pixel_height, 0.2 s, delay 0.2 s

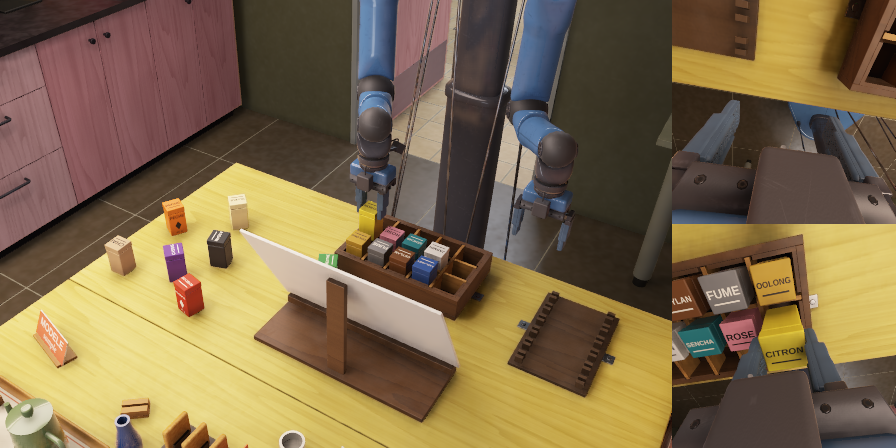R 83 937 1318, 0 100 0, -84 0 54, 44. L 456 947 1230, 0 100 0, -84 0 54, 94. Base. Camera 1074, 0 60 80, 100 0 0

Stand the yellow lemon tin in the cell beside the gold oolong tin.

R370224090500500500497 L538234127 B500500500
